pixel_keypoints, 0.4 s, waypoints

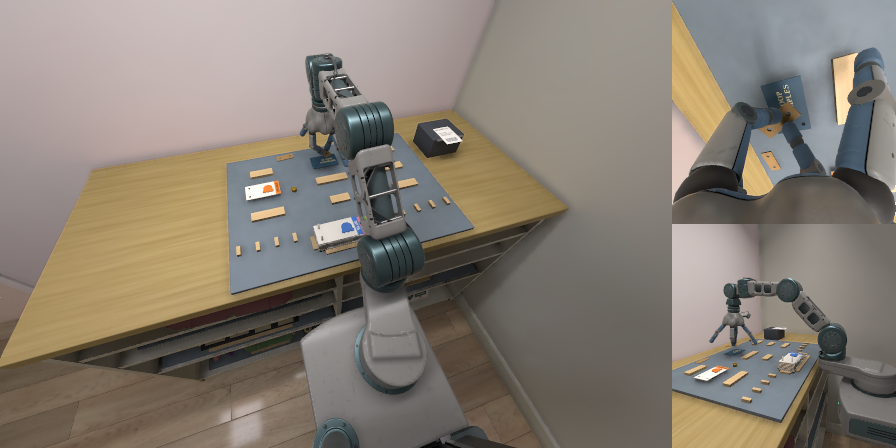R -46 -270 843, -2 53 85, -70 60 -39, 7, tips 0 -17 158, 112 0 148, 0 9 157, -111 0 148. Base. Head -17 53. Camera 1545, 0 -60 -80

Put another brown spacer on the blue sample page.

R482376366487422378483425383t500503499i500500500m500496498r500500500 B500500500
